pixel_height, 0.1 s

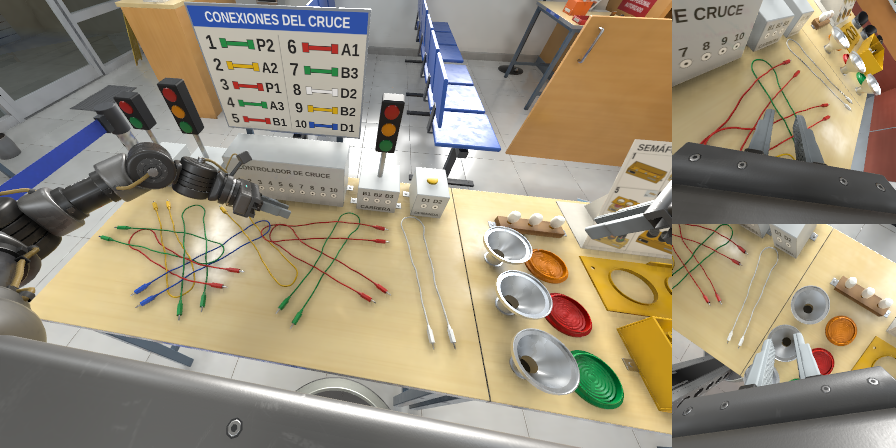R 432 319 251, -24 91 34, 81 0 59, 26. L -132 478 426, 82 57 6, 32 -38 -87, 26. Base. Camera 617, 0 78 62, 100 0 0

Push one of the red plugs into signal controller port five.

R602225297500500500500 L315212135505517504500 B500500500
